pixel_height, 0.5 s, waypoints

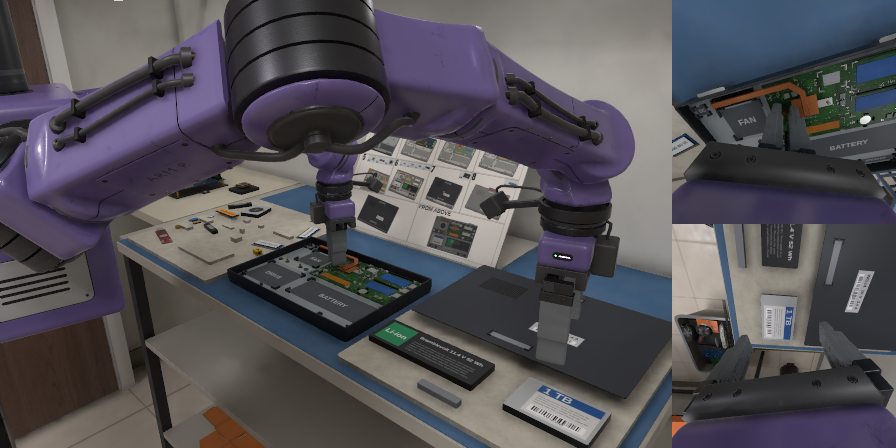R 241 329 516, 0 100 0, 52 0 86, 94. L -16 413 932, -1 100 0, 30 0 -95, 10. Base. Camera 445, -2 35 94, 100 4 0

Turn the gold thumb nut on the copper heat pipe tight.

R559326116 L336256031500500500515 B500500500
